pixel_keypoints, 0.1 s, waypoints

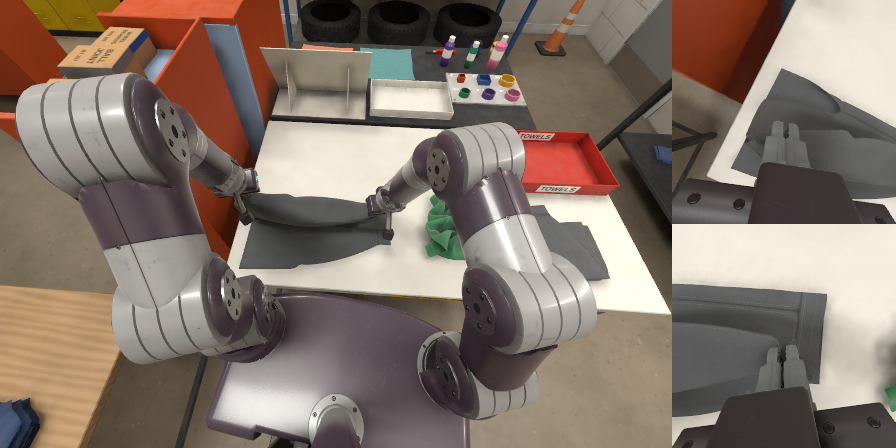R 127 -41 823, -6 14 99, 99 -14 8, 7. L -238 -90 714, -9 3 99, 98 -18 10, 4. Base. Head 12 60. Camera 811, 0 -50 -87

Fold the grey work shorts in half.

R550474502534485502546483503 L397452504412462503406464504 E499500
